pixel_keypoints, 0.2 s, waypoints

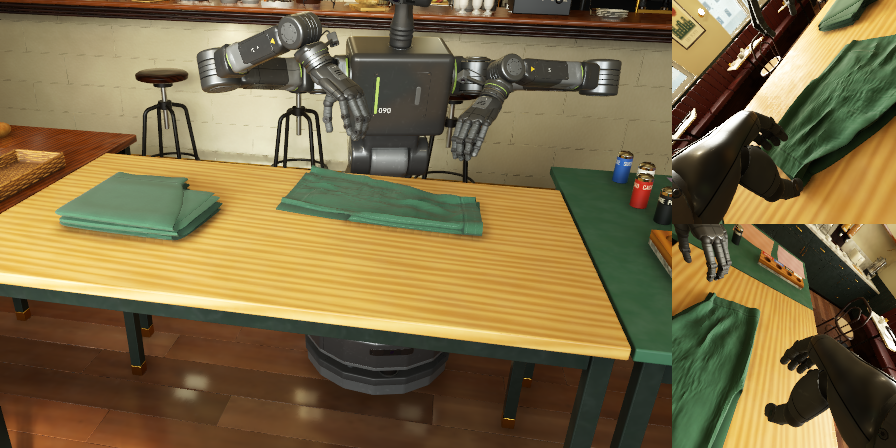R 19 -202 1253, -2 90 43, 85 24 -46, 59, tips 15 9 124, 21 84 125, 4 83 125, -12 85 122, -27 83 111. L 312 -173 1416, -11 94 32, 64 -18 75, 58, tips 15 -11 125, 21 -83 125, 4 -84 126, -12 -83 122, -27 -83 111. Base. Camera 1339, 2 -91 -42

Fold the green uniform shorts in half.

R529281499512361497542370502t500505500i500495500m500498500r500495500l499503498 L639320495639393493623396500t500498500i500504500m500504500r500503500l499497498 B500500500
